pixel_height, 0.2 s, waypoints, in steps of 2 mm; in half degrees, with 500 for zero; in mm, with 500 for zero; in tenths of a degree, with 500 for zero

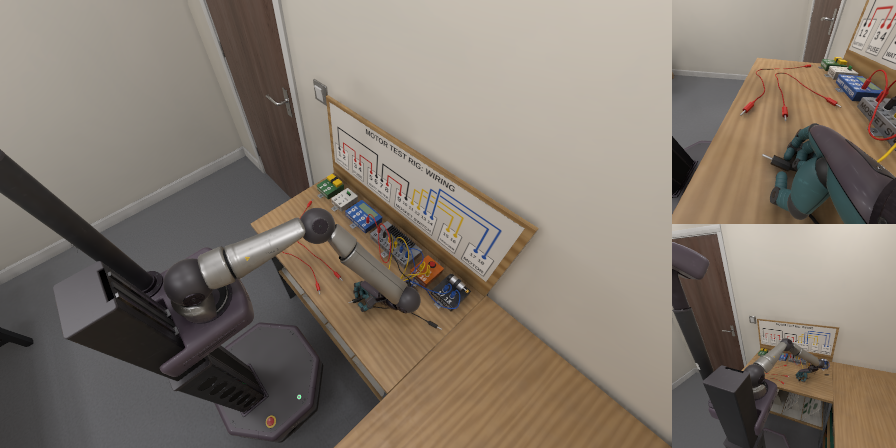R 4 1046 430, -47 87 -17, -33 0 94, 9, tips 18 30 106, 18 64 107, 7 43 74, -10 40 66, -21 39 60. Base. Camera 1862, -6 80 60, 100 7 0

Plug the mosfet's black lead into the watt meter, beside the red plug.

R357301408500500500494t500505500i501496500m500500500r500501500l500500500
